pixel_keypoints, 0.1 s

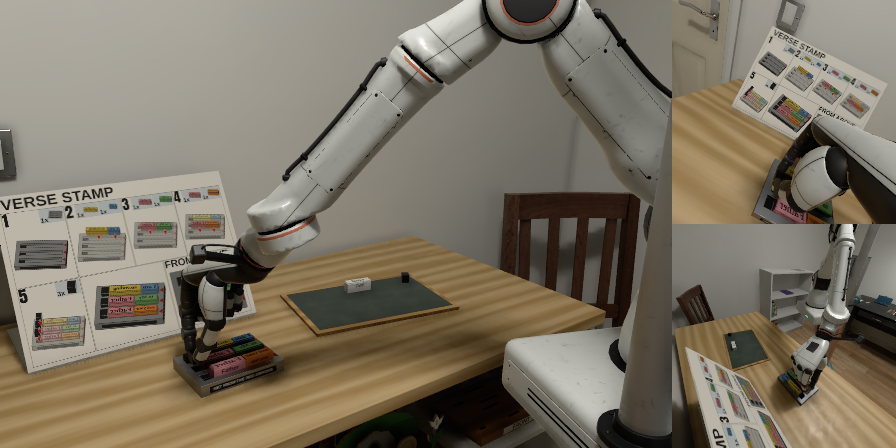R -223 197 1017, -22 95 23, -59 -32 74, 3, tips 22 50 176, 22 83 177, 10 64 89, -15 61 80, -31 60 72. Camera 548, 2 -96 -29

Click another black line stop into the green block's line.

R376583503366690505361682501t502518494i503483494m500500500r500500500l501500500
